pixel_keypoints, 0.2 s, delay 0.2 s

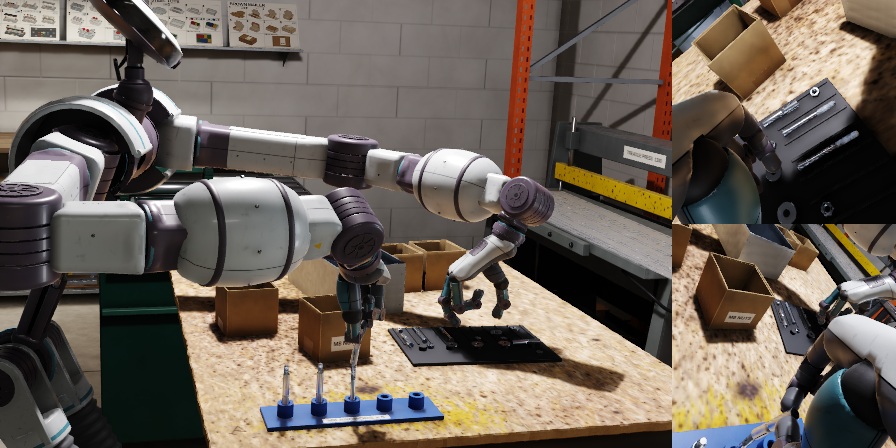R 40 182 1419, 0 96 28, 37 -27 89, 0, tips 24 45 132, 27 70 135, 9 56 78. L 279 185 1768, 13 96 24, 97 -17 15, 42, tips 22 -15 147, 22 -101 148, 9 -55 93. Base. Camera 615, 4 -98 -21

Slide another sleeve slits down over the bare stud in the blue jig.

R510563506518672501522665501t501506498i501493497m500500501 L633551500653633500624641500t500500500i500501499m500500500 B500500500
